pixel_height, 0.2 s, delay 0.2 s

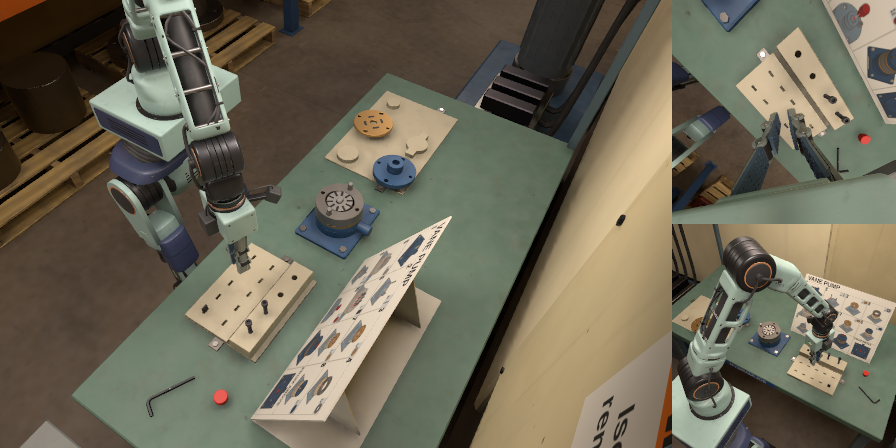R -156 810 551, 1 100 0, 58 0 -81, 16. Base. Camera 924, 3 78 62, 100 -4 0

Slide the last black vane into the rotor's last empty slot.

R208281098500466501500 B500500500
